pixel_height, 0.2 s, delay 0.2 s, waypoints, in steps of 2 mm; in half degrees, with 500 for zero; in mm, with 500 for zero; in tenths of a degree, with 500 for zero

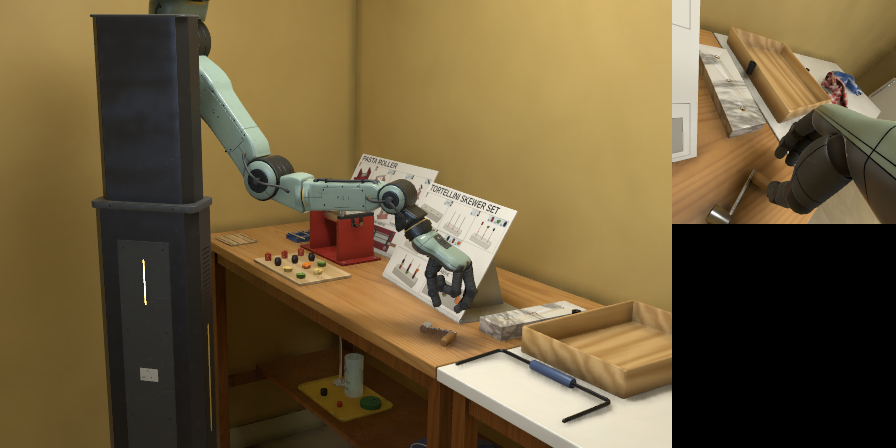R 255 590 1749, -1 100 1, 88 1 -48, 34, tips 20 30 149, 30 82 150, 8 83 150, -13 48 79. Base. Camera 1523, 0 23 97, 100 -1 0

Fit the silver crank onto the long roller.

R450309459499501499501t500500500i500499499m500500500r500500500 B500500500
